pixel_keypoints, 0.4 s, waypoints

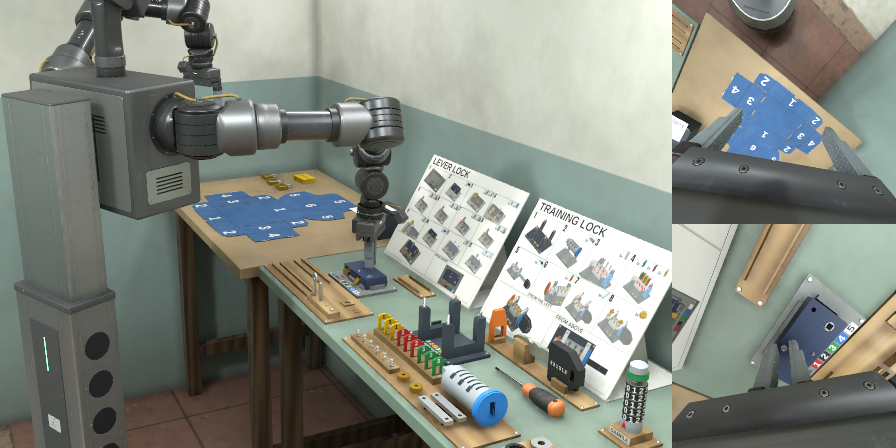R 87 96 2135, 0 95 32, -31 30 -90, 15. L -380 -327 2430, 0 95 31, -77 -20 61, 110. Base. Camera 1609, 0 -95 -31

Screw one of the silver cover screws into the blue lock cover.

R534487500529552499537559501 L365266500353325500383333500 B500500500
